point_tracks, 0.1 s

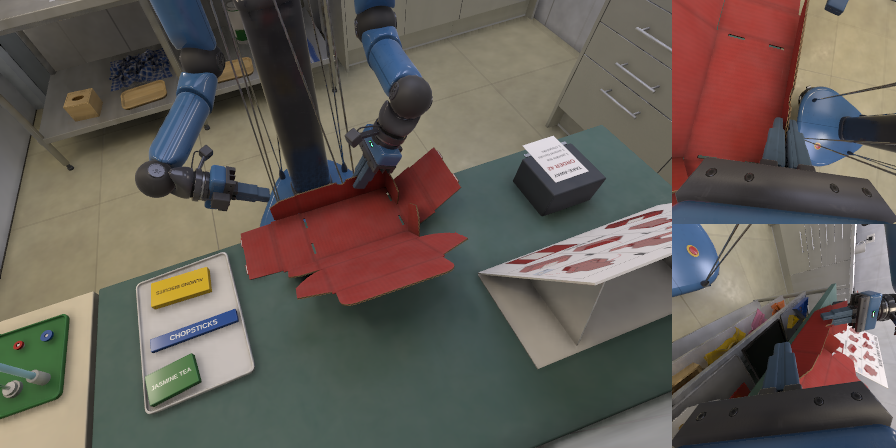R -165 -67 847, 90 11 43, 41 -57 -71, 0. L 52 -97 833, -38 60 71, -32 -80 51, 7. Base. Camera 1514, -10 -55 -83
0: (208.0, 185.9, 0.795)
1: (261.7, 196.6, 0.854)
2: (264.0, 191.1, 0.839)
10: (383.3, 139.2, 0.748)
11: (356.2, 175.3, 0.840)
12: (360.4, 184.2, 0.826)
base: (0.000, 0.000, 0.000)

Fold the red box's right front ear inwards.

0: (212.3, 188.1, 0.788)
1: (266.0, 198.4, 0.847)
2: (268.5, 192.8, 0.833)
10: (382.5, 139.0, 0.749)
11: (356.1, 176.1, 0.839)
12: (359.2, 182.8, 0.829)
